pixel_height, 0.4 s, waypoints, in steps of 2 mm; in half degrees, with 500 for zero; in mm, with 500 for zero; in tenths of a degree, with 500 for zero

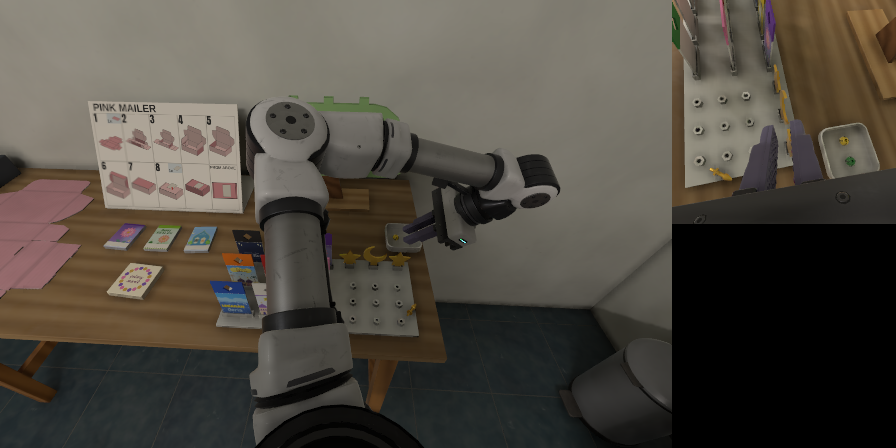R 152 427 414, -62 75 24, 7 -25 97, 14. Base. Camera 1342, 0 69 72, 100 0 0

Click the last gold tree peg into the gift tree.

R415260441492450481500
